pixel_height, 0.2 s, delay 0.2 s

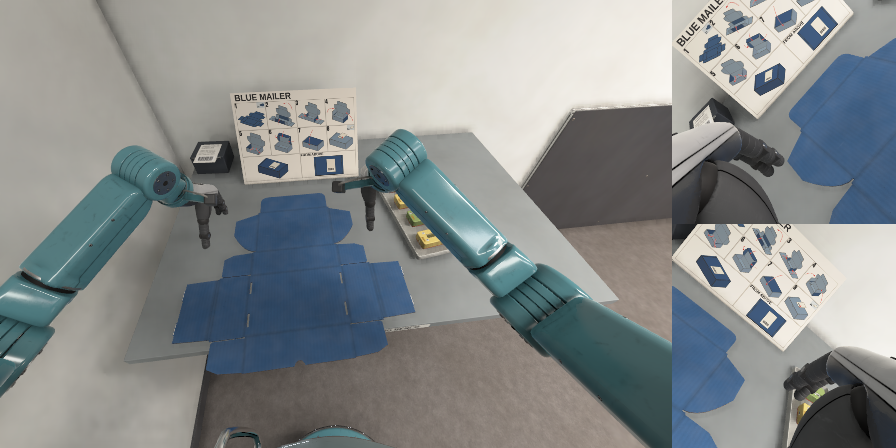R 73 431 442, 0 100 0, 0 0 100, 96, tips 15 -12 123, 21 106 124, 4 106 125. L -280 471 417, 0 99 -15, 1 -15 -99, 96, tips 15 12 123, 21 -106 124, 4 -106 125. Base. Head 0 48. Camera 644, 0 74 67, 100 0 0

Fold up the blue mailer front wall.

R367205212500500500500 L215226166501500500500 B500500500
